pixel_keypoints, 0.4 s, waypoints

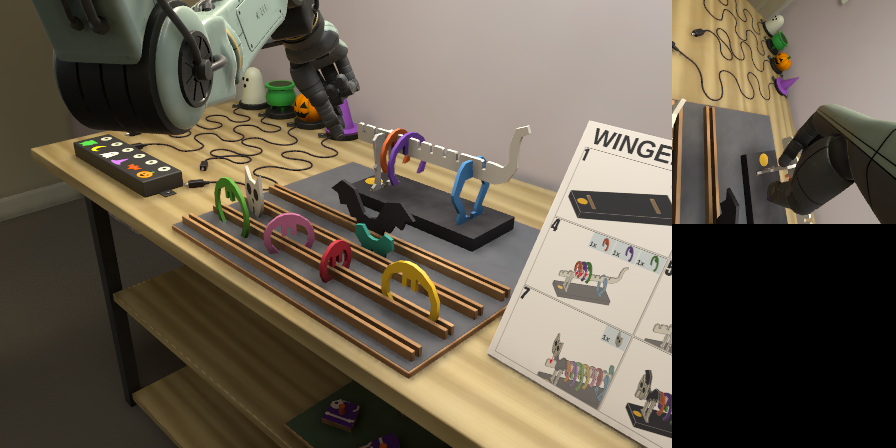R 1 -155 988, 38 83 39, 7 -45 89, 13, tips 19 33 149, 20 78 151, 8 53 89, -14 48 80. Base. Camera 464, -1 -90 -44

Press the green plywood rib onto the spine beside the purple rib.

R414254496441372488453362479t500500500i500501500m500500500r500500500 B500500500
